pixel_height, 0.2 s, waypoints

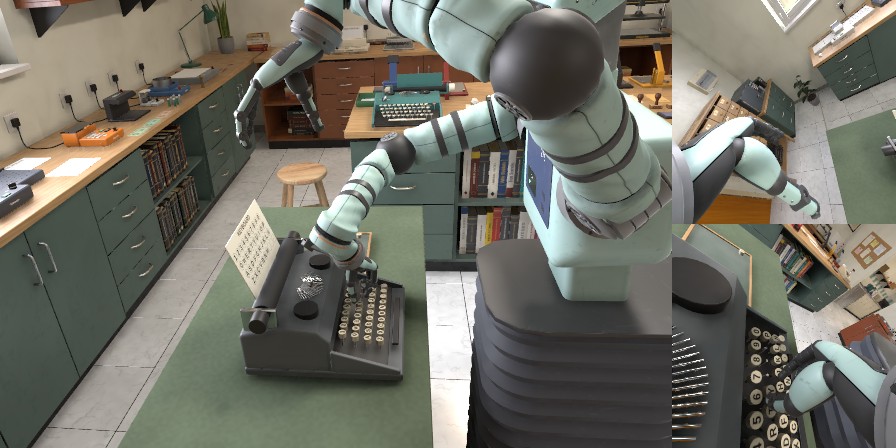R 10 656 931, -10 99 -8, 75 13 65, 13, tips 12 21 104, 13 56 105, 5 37 60. L -83 202 662, 0 100 0, 92 0 39, 81, tips 13 10 103, 18 -89 104, 3 -90 105. Base. Camera 746, -3 46 89, 100 7 0

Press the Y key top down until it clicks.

R365292095503501496499t500501500i500500500m500500501 L282130544500500500500 B500500500
